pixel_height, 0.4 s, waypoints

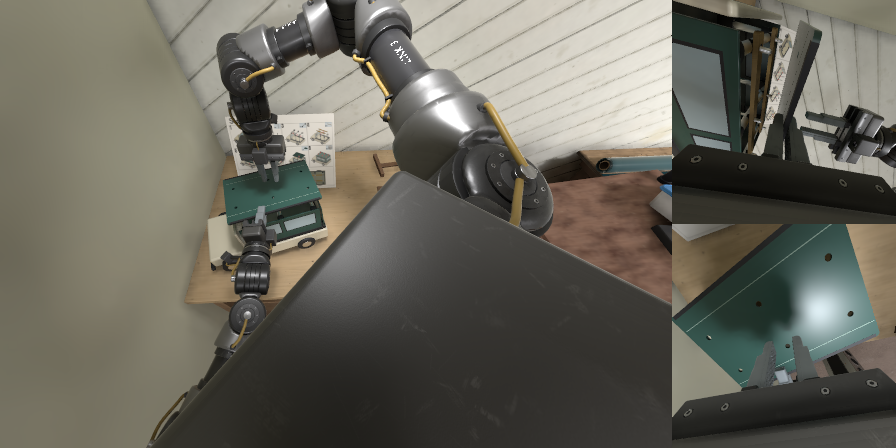R -191 489 475, -2 100 -9, 100 2 3, 24. L -213 542 388, -9 8 99, -3 -100 8, 5. Base. Head -52 57. Camera 789, 0 84 54, 100 0 0

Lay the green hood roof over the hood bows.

R269174301510495498500 L261211247501500500495 B500500500 E500500
